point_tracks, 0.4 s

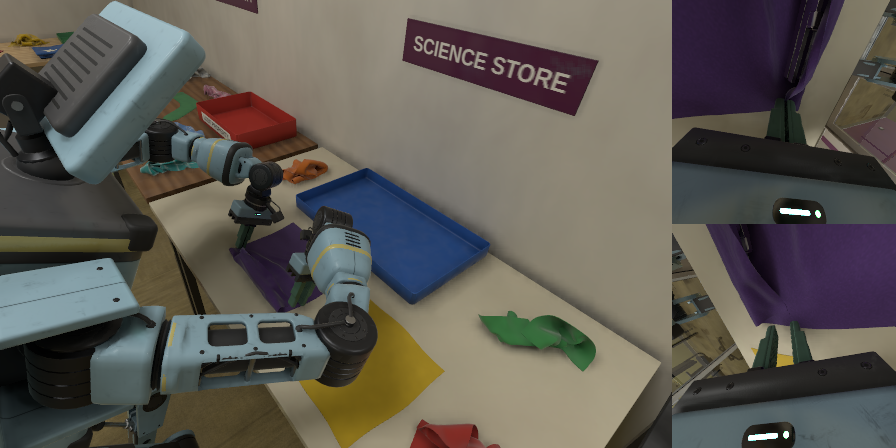R -90 180 888, -40 86 33, 70 5 71, 18. L -262 54 1042, -39 86 32, -71 -6 -71, 2. Base. Camera 714, 2 -79 -62
0: (316.2, 257.2, 0.849)
1: (290.5, 300.1, 0.874)
2: (303.1, 298.6, 0.902)
10: (254.3, 204.5, 1.003)
11: (236.8, 242.3, 1.034)
12: (243.8, 242.5, 1.049)
base: (0.000, 0.000, 0.000)

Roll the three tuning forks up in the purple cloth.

0: (314.3, 247.0, 0.822)
1: (288.9, 290.7, 0.857)
2: (307.4, 286.8, 0.892)
10: (254.4, 204.5, 1.003)
11: (236.6, 242.3, 1.034)
12: (243.9, 242.5, 1.050)
